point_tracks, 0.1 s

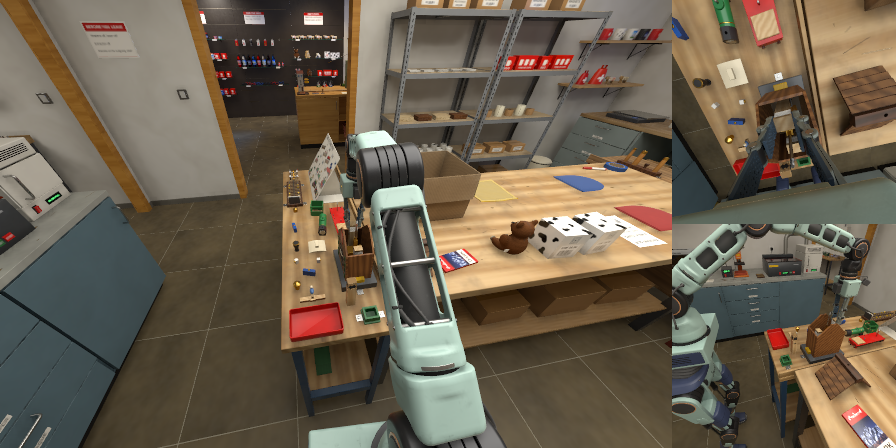R 64 -9 850, 0 78 62, 98 -11 14, 29. Base. Camera 739, 0 -78 -62
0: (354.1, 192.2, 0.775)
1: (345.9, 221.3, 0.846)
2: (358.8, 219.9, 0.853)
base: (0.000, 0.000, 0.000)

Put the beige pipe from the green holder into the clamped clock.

0: (354.1, 195.8, 0.784)
1: (346.4, 224.2, 0.855)
2: (358.2, 222.9, 0.862)
